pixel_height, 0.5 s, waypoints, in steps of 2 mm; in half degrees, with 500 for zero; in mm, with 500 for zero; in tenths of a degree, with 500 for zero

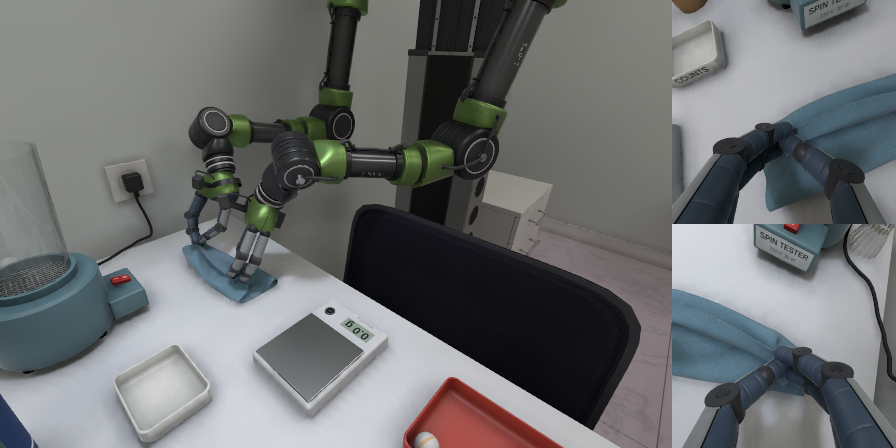R -293 373 628, -38 83 -42, -91 -27 31, 0, tips 0 -4 146, 12 0 146, -12 7 147. L -181 378 514, -38 82 -42, -40 26 88, 0, tips 0 4 145, 12 0 146, -12 -7 147. Base. Camera 1181, 0 47 88, 100 0 0

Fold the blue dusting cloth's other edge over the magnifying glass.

R198232408502505493520t500484500i500517500m500511500 L239267405507496499519t500515500i500483501m500489499 B500500499
